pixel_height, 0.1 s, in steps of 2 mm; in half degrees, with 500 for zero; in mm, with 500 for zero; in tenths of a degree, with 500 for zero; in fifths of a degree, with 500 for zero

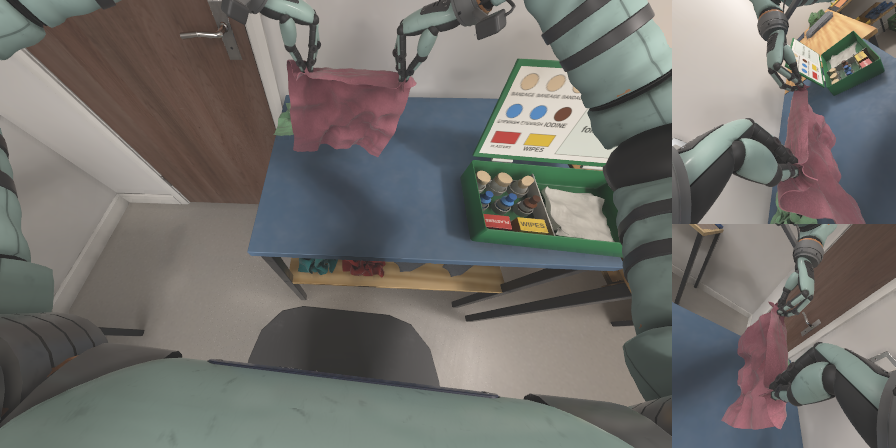R 122 240 437, -8 100 5, -84 -9 53, 0, tips 11 35 105, 18 38 104, 1 42 106. L -57 232 457, 7 100 4, -89 8 -45, 0, tips 12 -32 105, 18 -42 105, 4 -43 107. Base. Head 6 54. Camera 1339, -1 89 46, 100 1 0

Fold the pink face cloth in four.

R417063555502506501500t506531484i497482490m503489494 L319056557501496498500t505469484i498520489m500513493 B500500500
